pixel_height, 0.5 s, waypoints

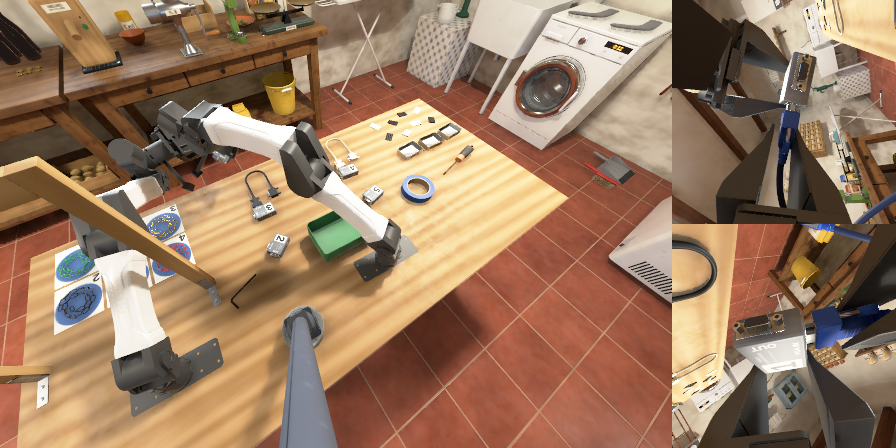R -337 472 593, 5 46 89, -84 -46 29, 44. L -404 464 577, 80 -16 58, -23 82 53, 22. Camera 630, 0 85 52, 100 0 0

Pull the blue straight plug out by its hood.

R229142159500500500495 L205144165499500500487
